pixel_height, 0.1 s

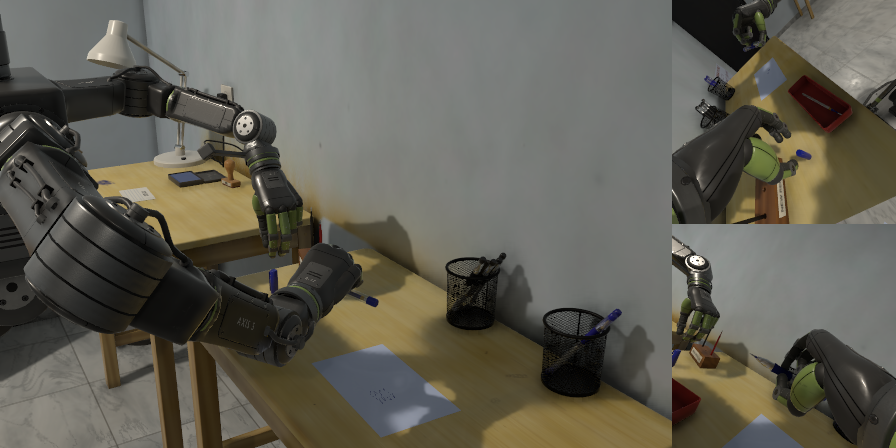R -12 422 945, 23 59 77, 40 -78 48, 2, tips 18 33 107, 19 55 108, 6 45 63, -10 43 56, -22 42 51. L -126 470 1228, -1 100 -1, -44 0 90, 34, tips 15 -22 124, 24 -71 125, 6 -72 125, -10 -40 66, -21 -39 60. Base. Camera 564, -1 33 94, 100 2 0

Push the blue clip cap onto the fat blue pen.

R325285135518502524498t500507497i501491494m500500500r500500500l500500500 L271247090500500500499t500500500i500499500m500501500r500500500l501500499 B500500500
